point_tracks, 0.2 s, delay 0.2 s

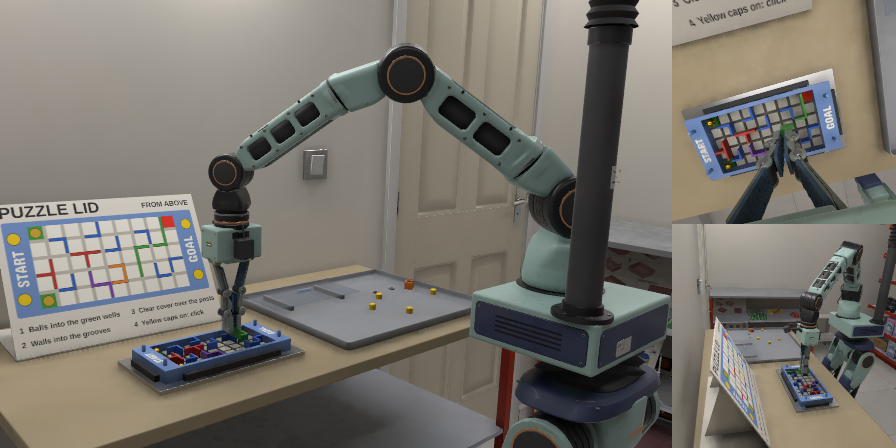R -195 181 1201, -3 98 18, 75 -9 66, 3. Base. Camera 459, 3 -99 -17
0: (230.7, 257.4, 1.180)
1: (225.4, 321.3, 1.193)
2: (235.8, 318.9, 1.208)
base: (0.000, 0.000, 0.000)

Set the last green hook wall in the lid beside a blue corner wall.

0: (230.8, 259.4, 1.180)
1: (225.8, 322.9, 1.195)
2: (234.9, 320.8, 1.208)
